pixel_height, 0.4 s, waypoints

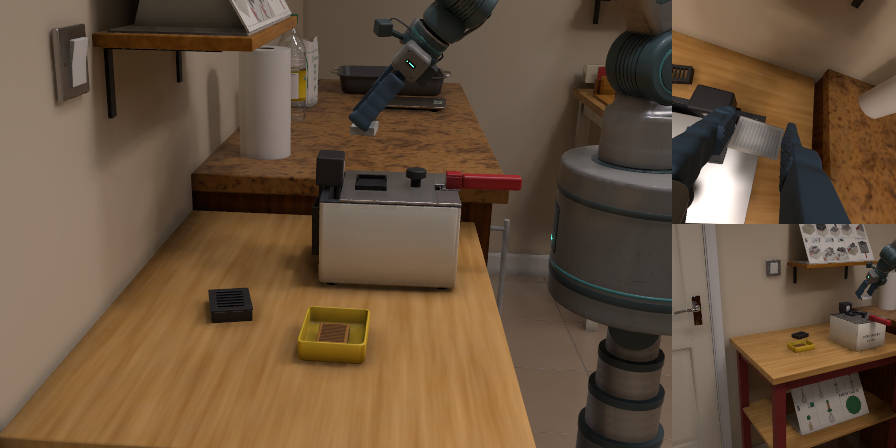R 51 235 1335, -61 77 18, 16 -10 98, 57. Camera 473, 1 31 95, 100 -2 0

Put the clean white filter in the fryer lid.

R390137211500489499490
